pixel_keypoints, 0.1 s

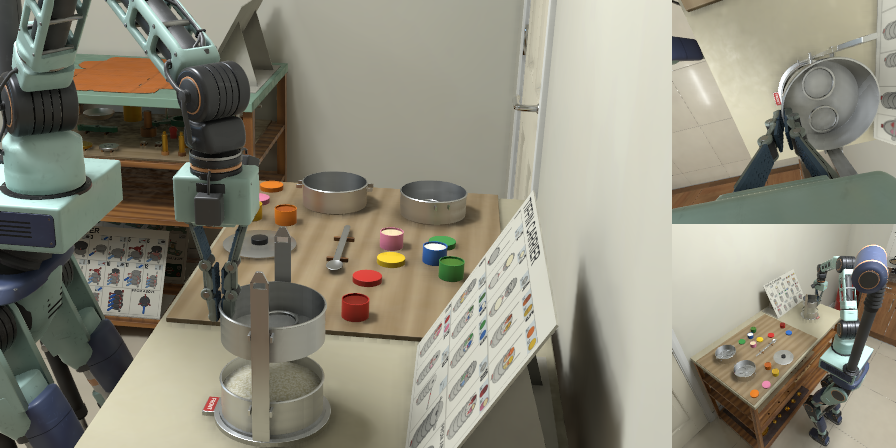R -148 104 1241, -1 93 36, 99 5 -11, 4. Base. Camera 1552, 2 -93 -36

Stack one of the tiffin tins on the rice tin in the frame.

R383522510380649509393650509 B500500500
